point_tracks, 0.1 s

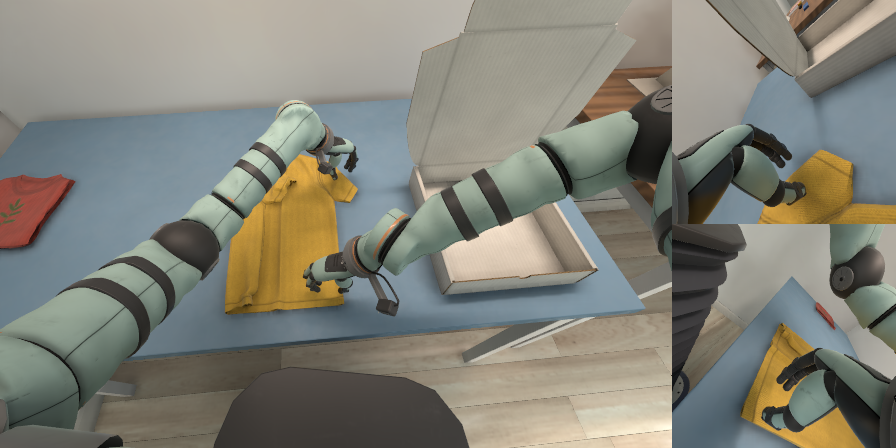R -12 120 552, 1 55 83, -99 -13 10, 32, tips 13 17 104, 18 62 105, 4 62 105. L 15 -127 708, 1 55 83, -77 54 -35, 31, tips 13 -18 105, 18 -61 105, 3 -61 105. Base. Head 5 50. Camera 572, -1 -55 -83
0: (326.1, 257.7, 0.452)
1: (342.2, 288.8, 0.549)
2: (315.0, 284.7, 0.555)
3: (0.013, 0.017, 0.104)
4: (0.018, 0.062, 0.105)
5: (0.004, 0.062, 0.105)
10: (341.7, 129.9, 0.608)
11: (333.2, 175.6, 0.700)
12: (349.1, 165.6, 0.717)
13: (0.013, -0.018, 0.105)
14: (0.018, -0.061, 0.105)
15: (0.003, -0.061, 0.105)
base: (0.000, 0.000, 0.000)
head: (0.087, 0.872)

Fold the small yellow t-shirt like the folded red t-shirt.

0: (326.7, 257.6, 0.453)
1: (342.6, 289.3, 0.549)
2: (315.6, 284.2, 0.556)
3: (0.013, 0.018, 0.104)
10: (342.2, 130.4, 0.608)
11: (333.6, 176.1, 0.699)
12: (349.6, 166.0, 0.717)
13: (0.012, -0.017, 0.105)
14: (0.018, -0.062, 0.105)
head: (0.090, 0.872)
